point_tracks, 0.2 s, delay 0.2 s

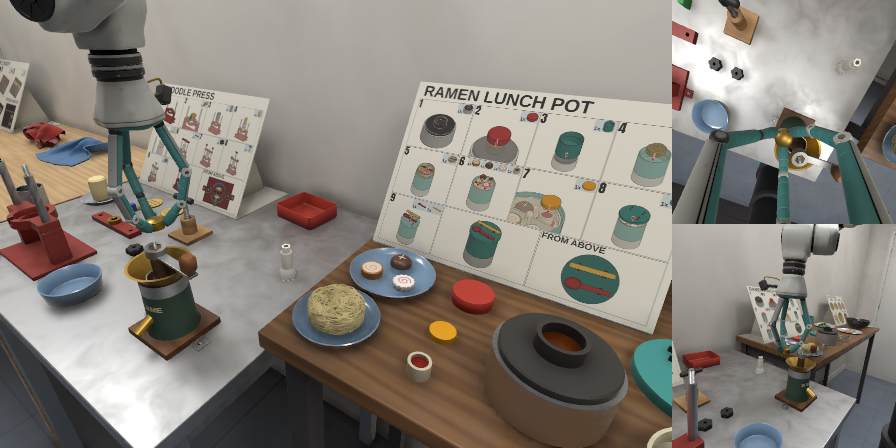R -273 -6 587, 0 88 47, 74 31 -59, 19, tips 0 -16 198, 13 7 199, -15 8 199. Camera 441, 0 -88 -47
0: (135.4, 141.4, 0.531)
1: (148.6, 215.4, 0.598)
2: (160.6, 223.3, 0.575)
3: (0.000, -0.016, 0.198)
4: (0.013, 0.007, 0.199)
5: (-0.015, 0.008, 0.199)

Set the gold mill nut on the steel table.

0: (145.3, 159.4, 0.587)
1: (160.9, 225.6, 0.653)
2: (163.0, 231.8, 0.635)
3: (0.000, 0.001, 0.193)
4: (-0.009, -0.005, 0.189)
5: (0.007, -0.006, 0.190)
